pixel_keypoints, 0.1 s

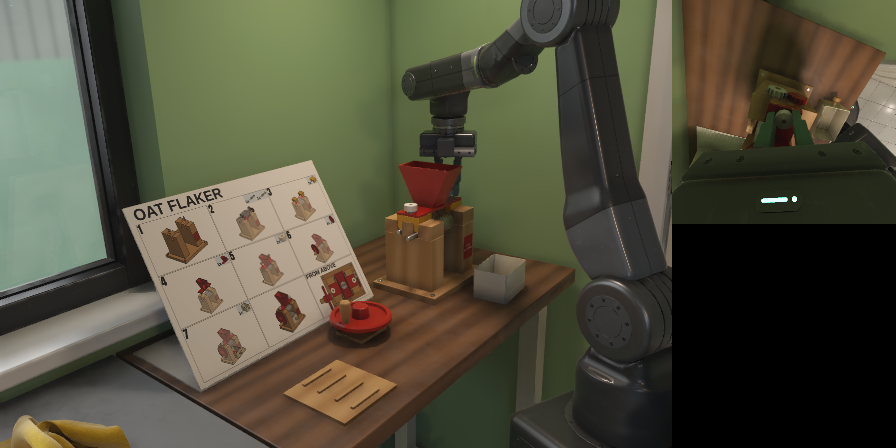R 235 -73 1270, 5 95 30, 95 5 -31, 23. Base. Camera 503, -5 -95 -30

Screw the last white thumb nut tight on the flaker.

R610362500606445500614447500 B500500500
